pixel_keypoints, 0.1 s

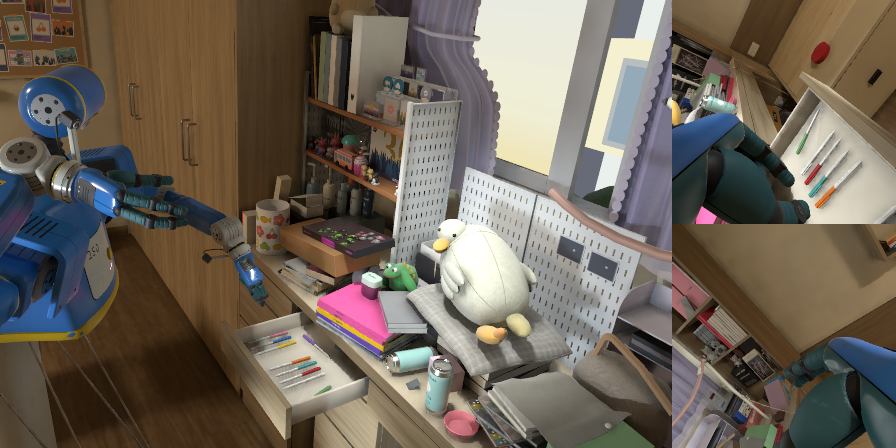R -253 -42 848, 88 4 47, 40 49 -78, 96, tips 15 -12 123, 21 106 124, 4 106 125. L -223 220 1587, 21 83 52, -57 -33 75, 8, tips 15 -30 124, 16 -63 125, 6 -44 74. Base. Camera 1034, 6 -92 -39

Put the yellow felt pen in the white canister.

R252450500331434500343484500 L407579509418620512424629508t500500500i500499500m500500500 B500500500
